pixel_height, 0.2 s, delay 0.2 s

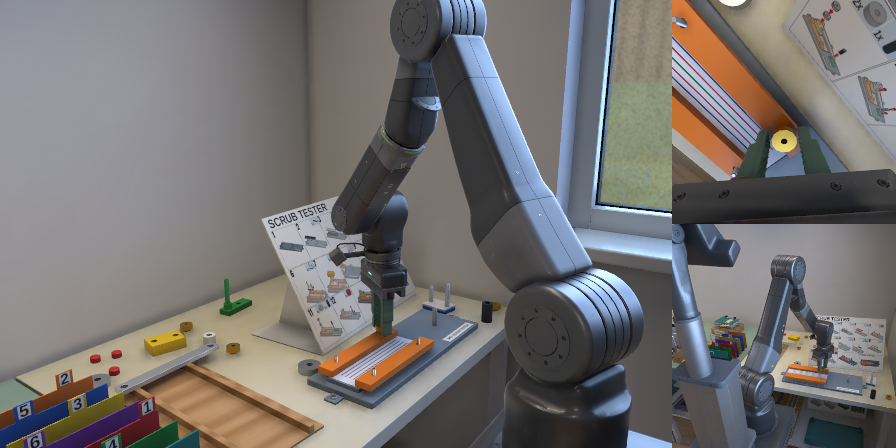R 83 456 1056, 1 100 0, -31 0 95, 32. Base. Camera 508, 0 24 97, 100 1 0

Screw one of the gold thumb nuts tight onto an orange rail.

R381323052499397500500 B500500500
